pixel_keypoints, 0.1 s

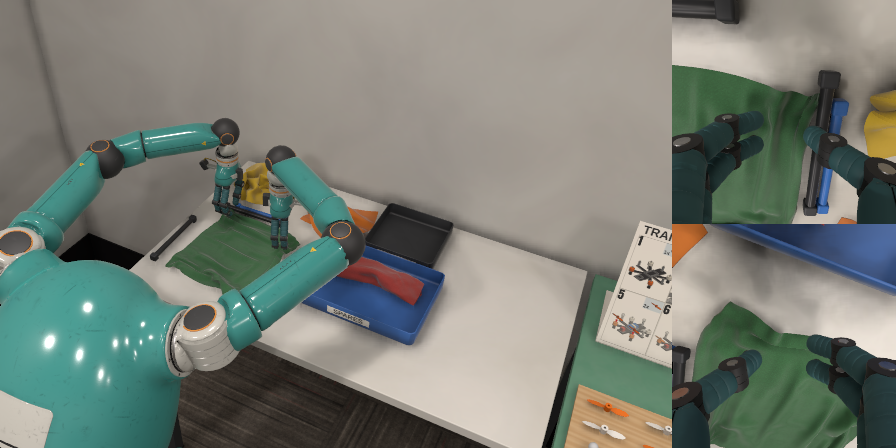R -138 34 1654, -4 77 63, -8 63 -77, 36, tips 0 -27 145, 12 27 147, -12 26 147. L -291 -51 1783, -4 77 63, 42 -56 72, 32, tips 0 25 145, 12 -25 146, -12 -25 146. Base. Camera 1163, 5 -77 -64

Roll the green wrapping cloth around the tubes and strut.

R439467485442516484438534487t500500500i500500500m500500500 L396417501403464500395476503t500500500i500500500m500500500 B500500500
